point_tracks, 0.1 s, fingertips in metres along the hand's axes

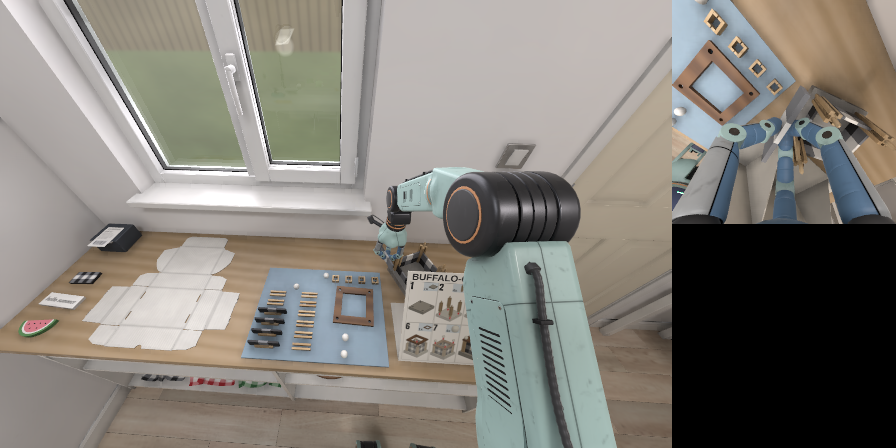R 180 111 789, -1 72 70, 96 -18 20, 0, tips 0 -10 145, 5 5 145, -4 5 144. Base. Camera 790, 0 -73 -69
0: (392.5, 231.0, 0.705)
1: (383.4, 255.2, 0.787)
2: (388.7, 254.0, 0.791)
3 thumb: (0.000, -0.010, 0.145)
4 index: (0.005, 0.005, 0.145)
5 middle: (-0.004, 0.005, 0.144)
base: (0.000, 0.000, 0.000)

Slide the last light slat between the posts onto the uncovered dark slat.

0: (409.5, 230.5, 0.704)
1: (392.5, 256.8, 0.779)
2: (409.7, 251.7, 0.796)
3 thumb: (0.000, 0.025, 0.117)
4 index: (-0.032, -0.019, 0.101)
5 middle: (0.032, -0.018, 0.100)
